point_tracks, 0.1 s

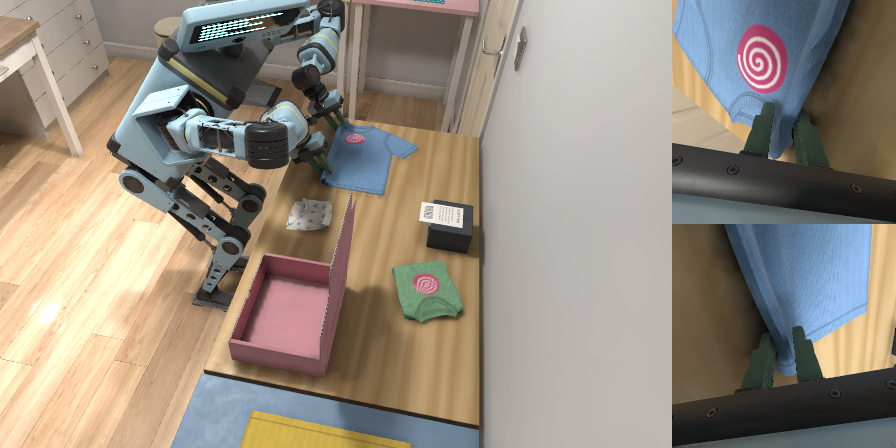R -32 -161 1565, 54 66 52, 83 -28 -49, 20. L 18 -329 1736, 54 66 52, -82 28 50, 22. Base. Camera 1813, 4 -70 -71
0: (302.3, 141.0, 1.502)
1: (319.4, 172.6, 1.574)
2: (330.0, 168.2, 1.555)
10: (320.5, 98.2, 1.674)
11: (335.1, 128.3, 1.747)
12: (345.4, 123.7, 1.726)
base: (0.000, 0.000, 0.000)

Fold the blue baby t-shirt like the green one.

0: (300.5, 138.3, 1.496)
1: (316.5, 170.5, 1.570)
2: (328.0, 166.0, 1.550)
10: (319.0, 95.6, 1.668)
11: (332.8, 126.2, 1.742)
12: (343.3, 121.7, 1.722)
